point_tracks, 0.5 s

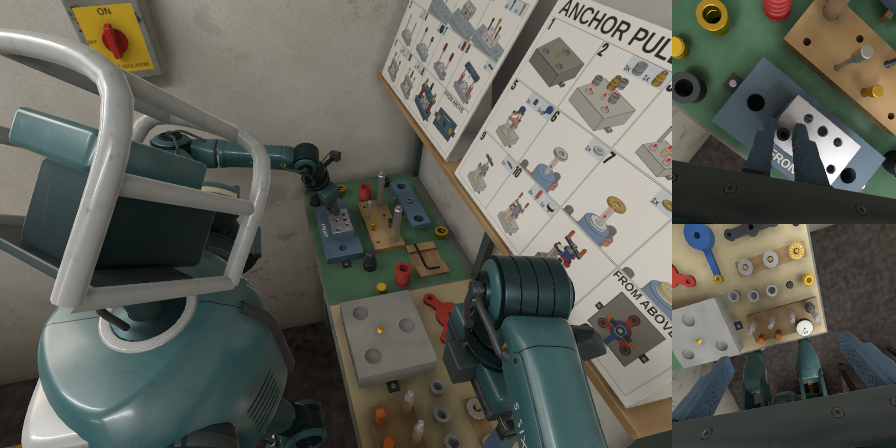R 166 209 472, 3 72 69, 16 68 -72, 110. L -9 -43 1079, 30 53 79, 62 52 -59, 19. Base. Camera 1605, -3 -72 -69
0: (494.8, 343.1, 0.389)
1: (450.2, 344.6, 0.519)
2: (494.1, 450.7, 0.426)
10: (317.5, 181.1, 0.984)
11: (336.1, 211.0, 1.068)
12: (327.6, 204.2, 1.090)
base: (0.000, 0.000, 0.000)

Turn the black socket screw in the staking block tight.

0: (495.3, 343.0, 0.390)
1: (450.6, 344.6, 0.520)
2: (494.4, 450.5, 0.426)
10: (329.9, 171.7, 0.993)
11: (338.5, 206.3, 1.076)
12: (324.7, 206.4, 1.077)
